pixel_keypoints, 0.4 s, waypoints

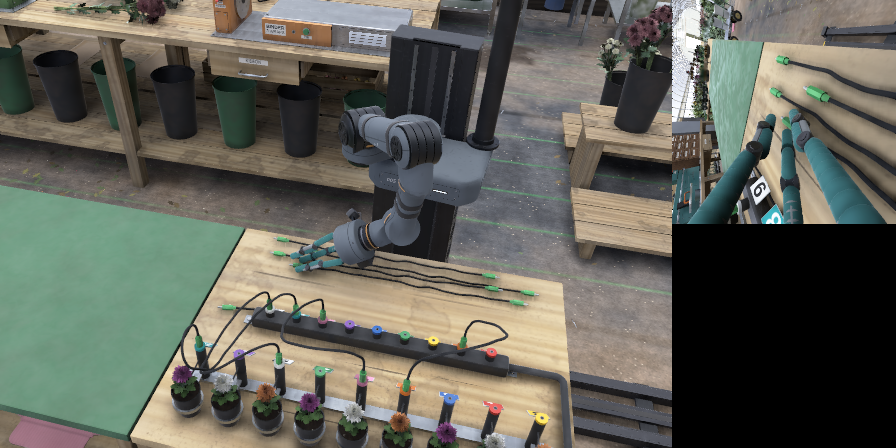R -91 95 1525, -82 30 49, 46 -16 87, 26. Base. Camera 1861, 2 -78 -63

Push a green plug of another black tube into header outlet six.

R502535501460558504467553498
